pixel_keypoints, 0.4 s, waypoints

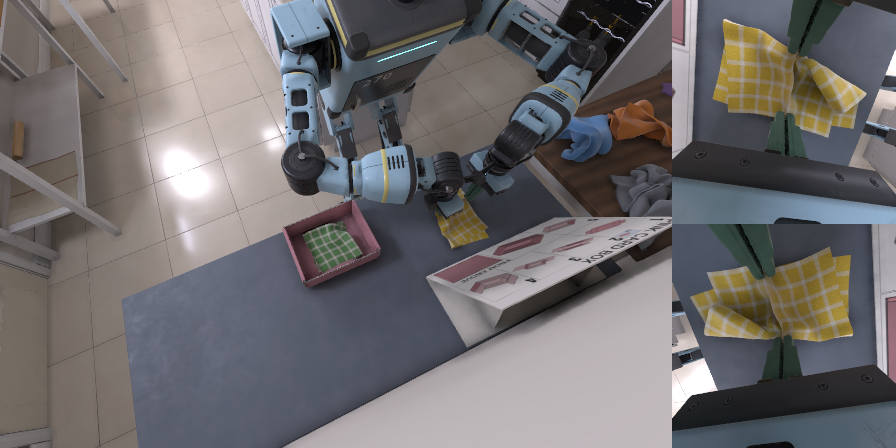R 294 -39 862, 26 35 90, 40 81 -43, 2. L 380 -80 871, -13 52 84, -40 -81 44, 2. Base. Camera 819, -6 -45 -89

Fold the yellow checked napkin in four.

R599456520597476519602488515 L648420514621456512628468508
